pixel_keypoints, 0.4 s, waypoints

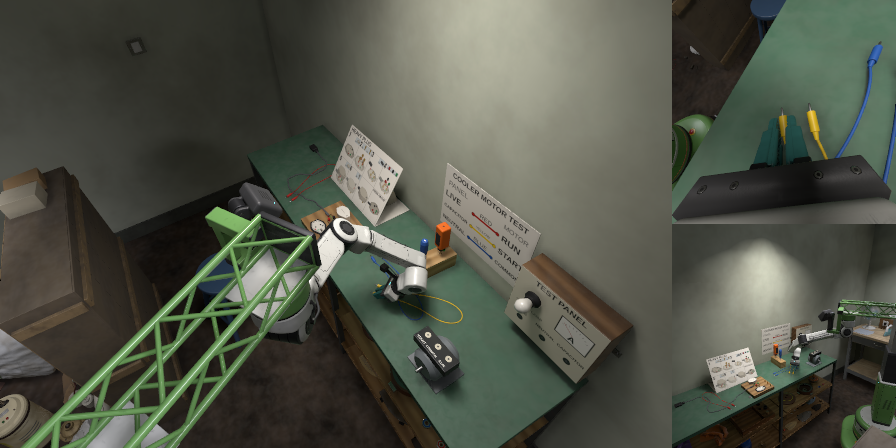R 164 269 1551, -49 34 81, 48 -67 57, 11. Base. Camera 1336, -10 -69 -72

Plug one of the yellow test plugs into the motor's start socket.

R560589492540602495543596490 B500500500
